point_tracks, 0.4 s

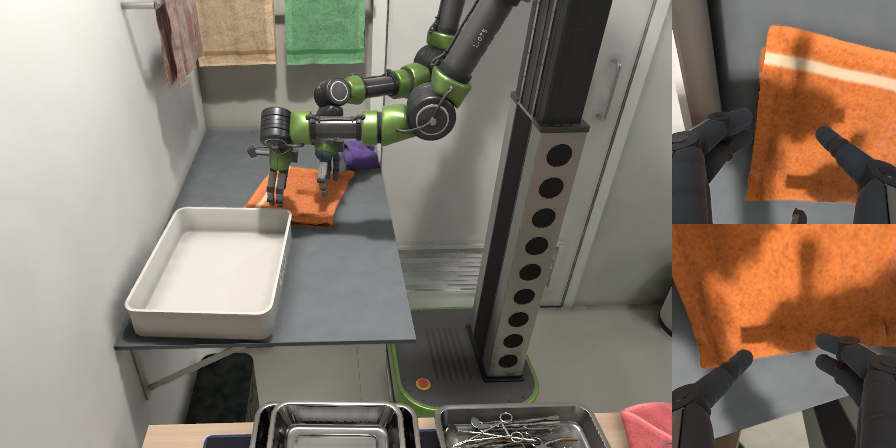R -22 -112 1436, 2 80 60, 24 -59 77, 60, tips 0 -39 145, 12 38 146, -12 38 146. L -148 -82 1393, -10 79 60, 14 -59 80, 61, tips 0 40 145, 12 -38 146, -12 -38 147. Base. Camera 781, -1 -83 -56
0: (325.3, 142.1, 1.364)
1: (323.0, 189.6, 1.405)
2: (330.4, 174.0, 1.467)
3: (0.000, -0.039, 0.145)
4: (0.012, 0.038, 0.146)
5: (-0.012, 0.038, 0.146)
10: (280.4, 151.7, 1.321)
11: (281.8, 183.5, 1.426)
12: (275.0, 200.2, 1.361)
13: (0.000, 0.040, 0.145)
14: (0.012, -0.038, 0.146)
15: (-0.012, -0.038, 0.147)
base: (0.000, 0.000, 0.000)

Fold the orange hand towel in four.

0: (315.2, 160.9, 1.294)
1: (313.6, 209.9, 1.340)
2: (321.6, 191.8, 1.400)
10: (255.0, 155.1, 1.326)
11: (253.5, 184.3, 1.433)
12: (247.6, 202.3, 1.371)
13: (0.000, 0.039, 0.146)
14: (0.012, -0.039, 0.146)
